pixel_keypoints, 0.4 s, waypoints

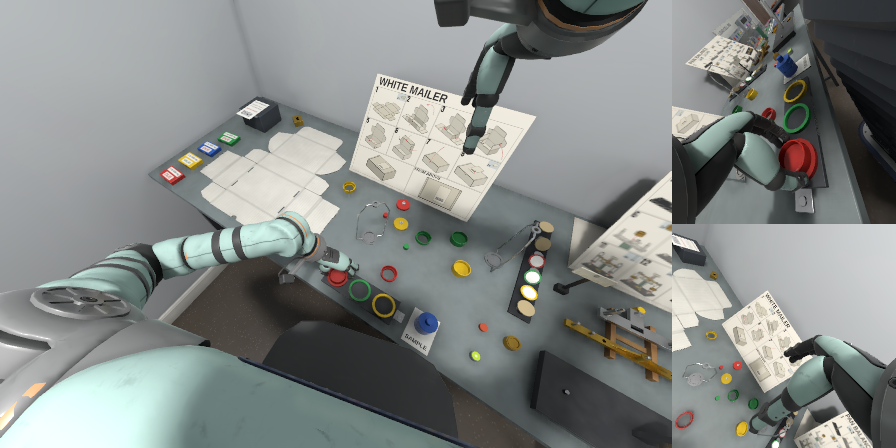R 162 -126 274, 3 55 84, 31 -80 51, 81, tips 13 -10 103, 18 89 104, 3 90 105. L 6 129 589, 4 54 84, -100 -4 7, 47, tips 13 -9 104, 18 -69 106, 4 -69 106. Base. Head 17 52. Camera 595, -3 -54 -84

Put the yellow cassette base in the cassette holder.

R706133500 L519530437501563447532565448t500503500i499497500m500496500 B500500500
